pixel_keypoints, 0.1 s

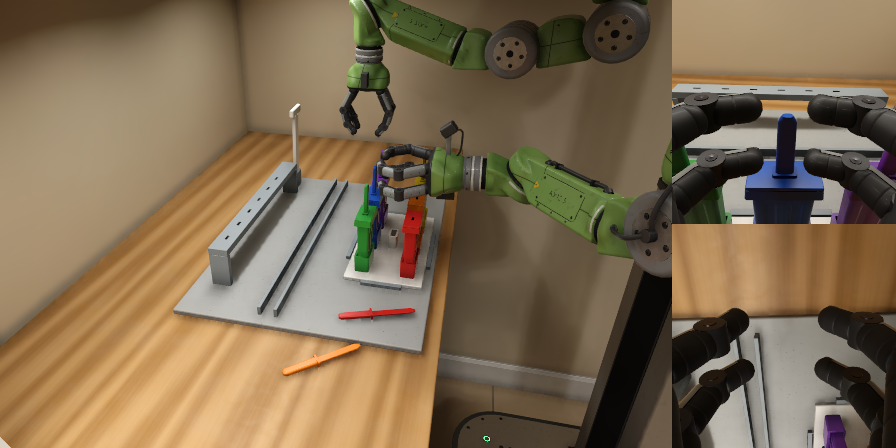R 73 -224 1235, 1 87 49, 97 11 -22, 41, tips 19 -28 147, 18 29 147, -18 28 146, -18 -29 146. L 74 -96 946, -96 -6 27, 26 -48 84, 24, tips 19 20 130, 18 -20 130, -18 -20 130, -18 20 130. Base. Camera 549, 0 -87 -49

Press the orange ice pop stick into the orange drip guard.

R531276500519353499542356501t500499499i500500500m500500500r500500500 L607364459540374468536387472t500500500i500500500m500499500r500501500 B500500500
